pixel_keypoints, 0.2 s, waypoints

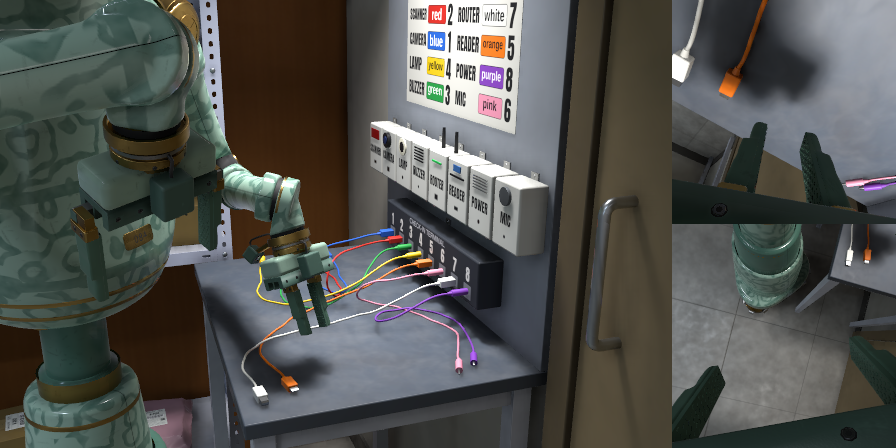R -172 34 668, -10 79 60, 71 -36 60, 110. L -36 160 1126, 28 96 4, 70 -23 67, 31. Base. Camera 1394, -2 -95 -30

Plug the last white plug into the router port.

R313392500258593500376514500 L427561475457667466429680472 B500500500
